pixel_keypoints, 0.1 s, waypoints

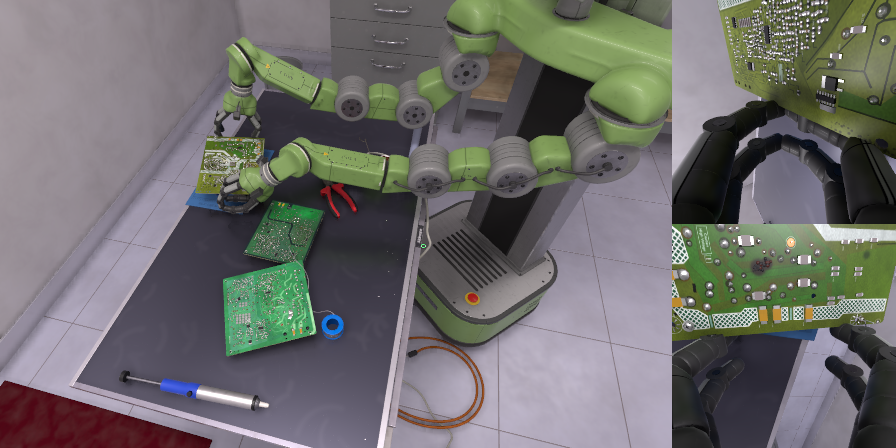R -301 -274 1234, -25 64 73, -97 -12 -22, 80, tips 18 -48 147, 18 48 147, -18 48 147, -18 -48 147. L -292 -59 1069, -81 40 43, 58 52 62, 0, tips 18 5 144, 18 -4 145, -18 -6 145, -18 3 143. Camera 818, -2 -64 -77

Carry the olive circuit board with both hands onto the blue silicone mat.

R405325507420379507385370505t501499500i500499500m500500500r500500500 L424437514394470513389463512t500475484i500535474m500537473r500467477
